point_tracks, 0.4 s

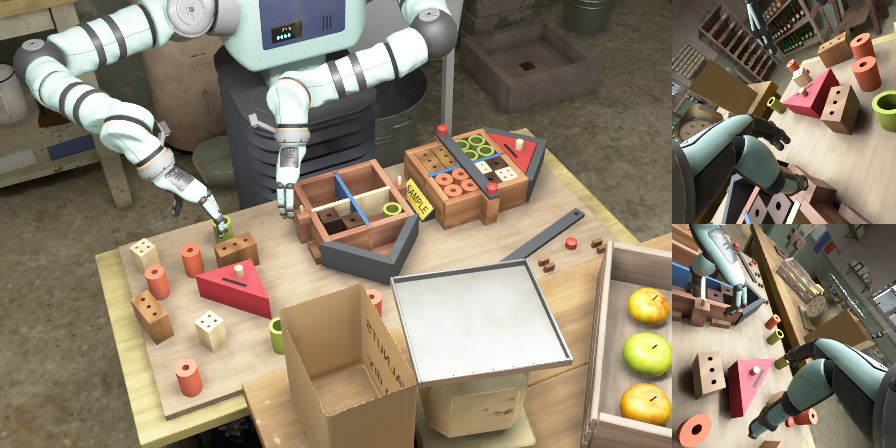R -238 -6 1329, 4 72 69, 88 30 -36, 81, tips 13 -10 103, 18 89 104, 3 90 105. L -89 -40 1454, 5 72 69, 3 -69 72, 46, tips 12 -10 105, 20 -69 105, 6 -69 106. Base. Camera 1107, -4 -72 -69
0: (185.8, 166.5, 1.246)
1: (174.6, 211.1, 1.347)
2: (222.0, 228.3, 1.311)
3: (0.013, -0.010, 0.103)
4: (0.018, 0.089, 0.104)
5: (0.003, 0.090, 0.105)
10: (282.2, 152.3, 1.371)
11: (289.5, 190.2, 1.478)
12: (287.1, 213.6, 1.431)
13: (0.012, -0.010, 0.105)
14: (0.020, -0.069, 0.105)
15: (0.006, -0.069, 0.106)
base: (0.000, 0.000, 0.000)

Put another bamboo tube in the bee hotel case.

0: (186.0, 166.3, 1.246)
1: (174.8, 211.0, 1.347)
2: (222.2, 228.2, 1.311)
10: (234.5, 153.5, 1.381)
11: (249.5, 191.9, 1.486)
12: (235.5, 214.0, 1.442)
13: (0.013, -0.010, 0.105)
